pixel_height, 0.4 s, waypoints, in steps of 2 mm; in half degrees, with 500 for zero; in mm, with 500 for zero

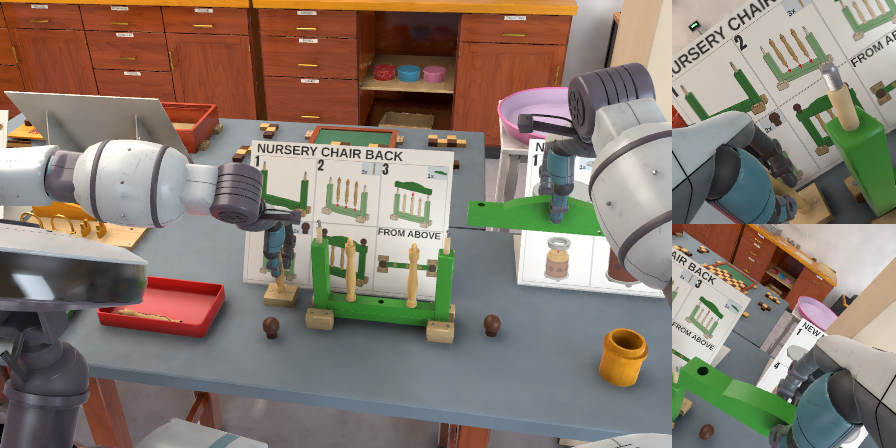R 336 528 892, 0 100 0, 19 0 98, 18, tips 22 38 153, 33 77 154, 9 77 154. L -132 744 1047, 0 100 0, -19 0 -98, 8, tips 21 -44 153, 34 -72 154, 9 -73 154. Camera 1634, -1 53 85, 100 2 0

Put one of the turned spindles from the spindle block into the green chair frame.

R555204553500500500485t501520494i499491497m499489495 L276206511500499500492t502489496i499507498m500506498
